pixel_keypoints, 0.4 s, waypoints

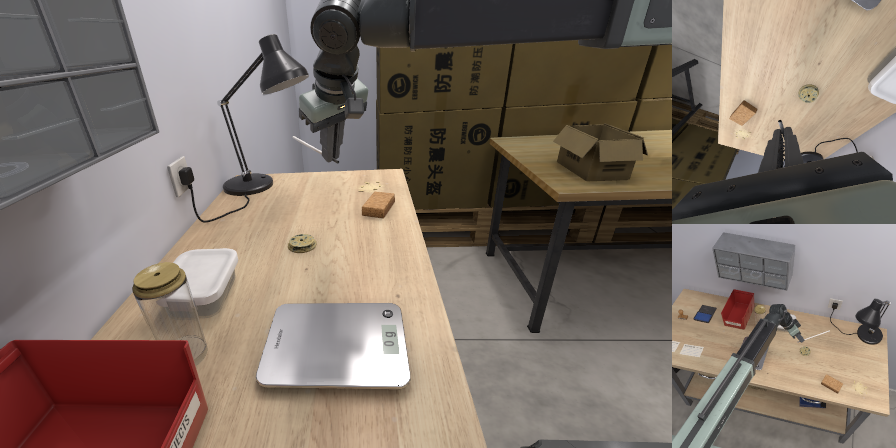R -11 -141 701, -6 53 85, -83 45 -33, 5. Camera 439, -6 -88 -47

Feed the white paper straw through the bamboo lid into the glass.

R487309466481373480474389470
